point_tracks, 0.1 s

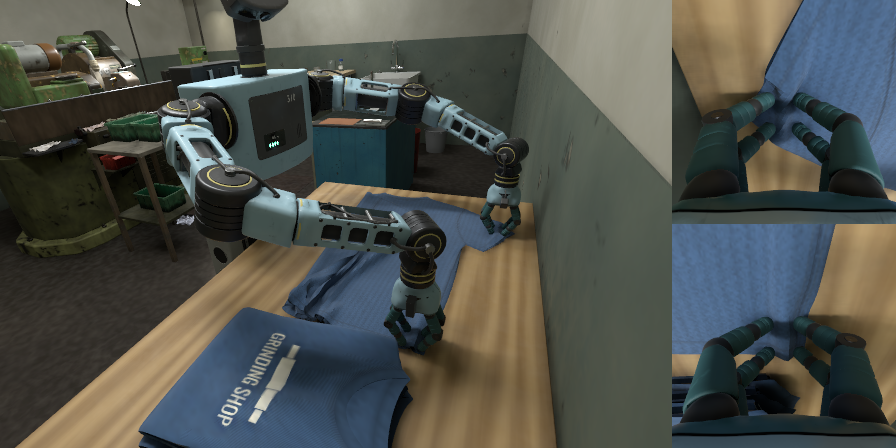R 150 213 682, 6 88 47, 91 14 -38, 19, tips 18 -18 131, 19 17 131, -19 18 131, -19 -18 131. L 463 11 1016, 7 88 47, -92 -13 38, 17, tips 19 16 131, 19 -17 131, -19 -17 131, -19 17 131. Base. Camera 536, -6 -88 -47
0: (416.0, 284.2, 0.626)
1: (403.3, 331.7, 0.690)
2: (423.5, 336.9, 0.675)
3: (0.018, -0.018, 0.131)
4: (0.019, 0.017, 0.131)
5: (-0.019, 0.018, 0.131)
6: (-0.019, -0.018, 0.131)
10: (503.9, 187.8, 0.959)
11: (490.2, 225.8, 1.023)
12: (504.4, 227.6, 1.009)
13: (0.019, 0.016, 0.131)
14: (0.019, -0.017, 0.131)
15: (-0.019, -0.017, 0.131)
16: (-0.019, 0.017, 0.131)
base: (0.000, 0.000, 0.000)

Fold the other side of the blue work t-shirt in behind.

0: (414.0, 285.2, 0.628)
1: (403.5, 332.9, 0.690)
2: (419.6, 337.1, 0.679)
3: (0.018, -0.014, 0.131)
4: (0.019, 0.012, 0.131)
5: (-0.019, 0.014, 0.131)
6: (-0.019, -0.014, 0.131)
10: (502.4, 188.5, 0.963)
11: (490.3, 226.6, 1.025)
12: (501.2, 228.0, 1.014)
13: (0.019, 0.011, 0.131)
14: (0.019, -0.012, 0.131)
15: (-0.019, -0.013, 0.131)
16: (-0.019, 0.012, 0.131)
